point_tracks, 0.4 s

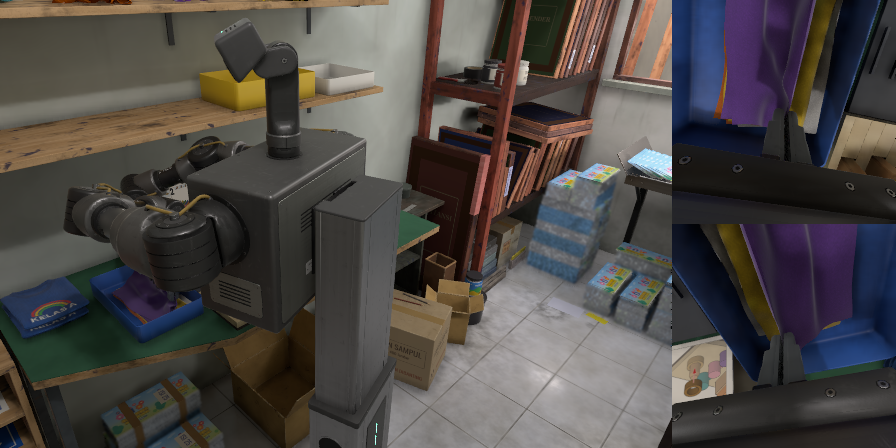R -604 139 1518, -16 80 57, -71 31 -63, 2. L -467 204 1397, -16 80 57, 71 -31 63, 3. Base. Camera 895, 2 -89 -46
0: (138.3, 237.3, 1.449)
1: (144.3, 266.3, 1.525)
2: (137.5, 268.9, 1.511)
10: (170.7, 262.6, 1.328)
11: (175.7, 292.7, 1.404)
12: (168.3, 295.9, 1.390)
base: (0.000, 0.000, 0.000)

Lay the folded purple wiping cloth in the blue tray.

0: (144.1, 240.0, 1.473)
1: (150.1, 269.3, 1.546)
2: (144.0, 271.7, 1.533)
10: (176.9, 265.4, 1.351)
11: (182.5, 295.7, 1.425)
12: (174.9, 299.0, 1.410)
